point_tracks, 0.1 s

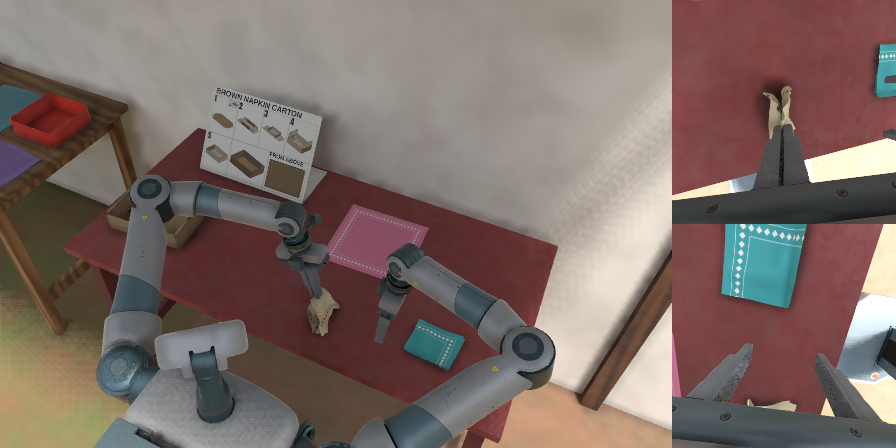R 132 262 1533, -11 68 73, -42 63 -65, 88. L -54 186 1583, 23 77 60, 88 10 -46, 2. Base. Camera 2158, 2 -71 -70
0: (394.0, 296.1, 1.445)
1: (392.7, 307.9, 1.568)
2: (377.6, 338.5, 1.498)
10: (303.6, 259.5, 1.511)
11: (318.7, 292.4, 1.578)
12: (311.6, 291.2, 1.588)
base: (0.000, 0.000, 0.000)

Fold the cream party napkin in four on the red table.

0: (393.9, 296.1, 1.445)
1: (392.7, 308.0, 1.568)
2: (377.6, 338.5, 1.498)
10: (292.1, 260.7, 1.535)
11: (310.7, 293.1, 1.597)
12: (304.4, 292.5, 1.607)
